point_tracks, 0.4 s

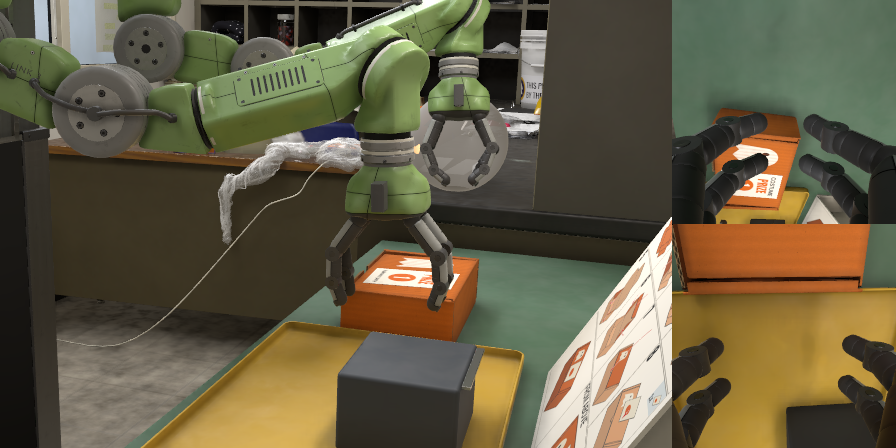R 62 78 962, 3 98 20, 96 3 -28, 92, tips 19 -55 146, 18 54 147, -18 54 147, -18 -54 147. L 186 -70 1268, 0 100 1, 99 0 -15, 27, tips 18 22 145, 18 -21 144, -18 -21 145, -18 21 145. Base. Camera 369, 3 -98 -22
0: (387.2, 187.9, 0.938)
1: (342.1, 288.6, 0.978)
2: (437.7, 293.5, 0.946)
3: (0.019, -0.055, 0.146)
4: (0.018, 0.054, 0.147)
5: (-0.018, 0.054, 0.147)
6: (-0.018, -0.054, 0.147)
10: (457.8, 97.5, 1.268)
11: (473.8, 176.6, 1.265)
12: (442.3, 176.9, 1.272)
13: (0.018, 0.022, 0.145)
14: (0.018, -0.021, 0.144)
15: (-0.018, -0.021, 0.145)
16: (-0.018, 0.021, 0.145)
base: (0.000, 0.000, 0.000)

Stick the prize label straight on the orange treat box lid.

0: (330.9, 141.8, 0.897)
1: (302.5, 255.9, 0.932)
2: (400.2, 244.3, 0.897)
3: (0.018, -0.054, 0.146)
10: (434.7, 116.5, 1.182)
11: (455.2, 201.5, 1.187)
12: (414.2, 201.3, 1.199)
13: (0.018, 0.027, 0.146)
14: (0.018, -0.026, 0.146)
15: (-0.018, -0.028, 0.146)
16: (-0.018, 0.027, 0.147)
